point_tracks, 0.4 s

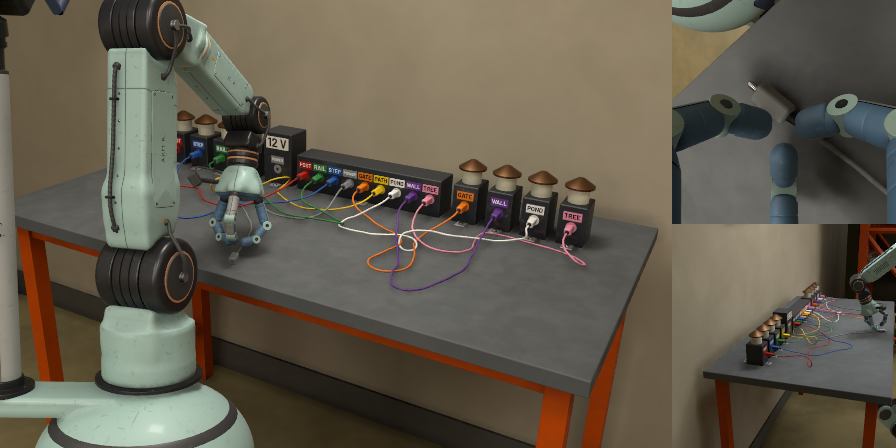R -190 40 1387, -7 99 -10, 10 11 99, 18, tips 0 -17 133, 15 8 133, -15 9 133. Base. Camera 582, 2 -93 -37
0: (239.8, 181.5, 1.400)
1: (232.1, 243.3, 1.369)
2: (236.7, 244.9, 1.406)
3: (0.000, -0.017, 0.133)
4: (0.015, 0.008, 0.133)
5: (-0.015, 0.009, 0.133)
base: (0.000, 0.000, 0.000)

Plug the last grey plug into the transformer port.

0: (239.5, 193.5, 1.405)
1: (231.9, 255.3, 1.374)
2: (236.4, 256.6, 1.412)
3: (0.000, -0.016, 0.133)
5: (-0.016, 0.009, 0.132)
